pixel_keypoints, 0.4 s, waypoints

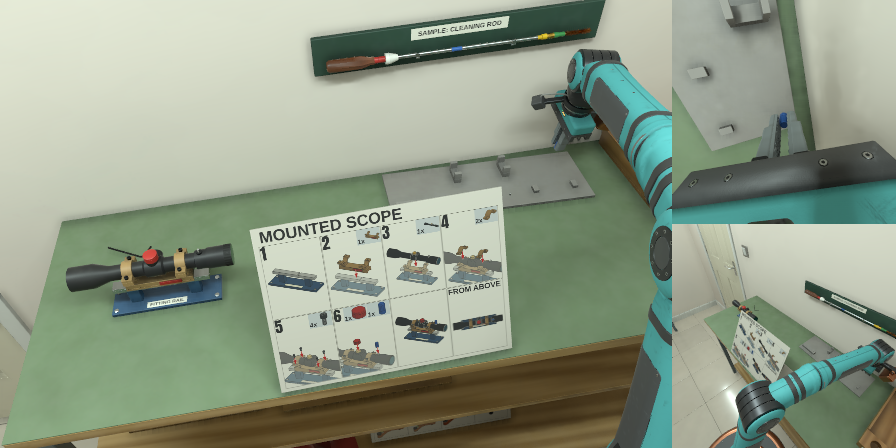R 520 -190 1309, 3 51 86, -16 -85 50, 11. Base. Camera 1757, -7 -69 -72

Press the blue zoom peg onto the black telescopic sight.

R674338453663400456661390453 B500500500
